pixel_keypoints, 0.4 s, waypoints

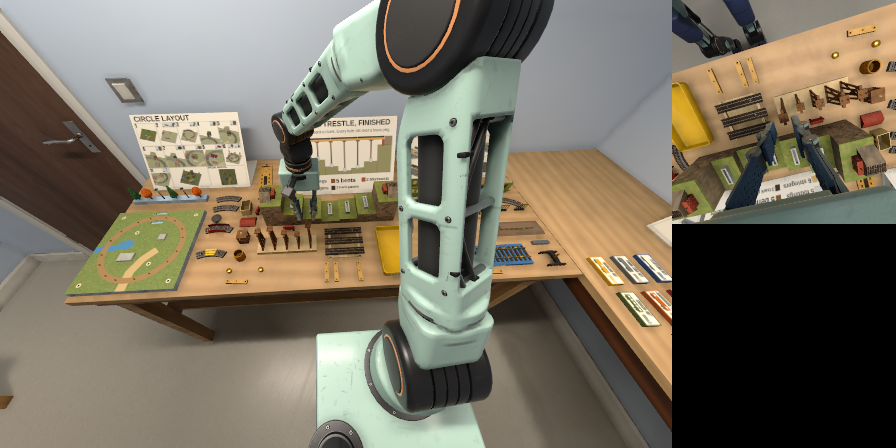R -92 -32 687, -1 61 79, -100 3 -4, 29. Base. Camera 699, 0 -61 -79

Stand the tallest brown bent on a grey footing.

R467457554478497546463497546 B500500500
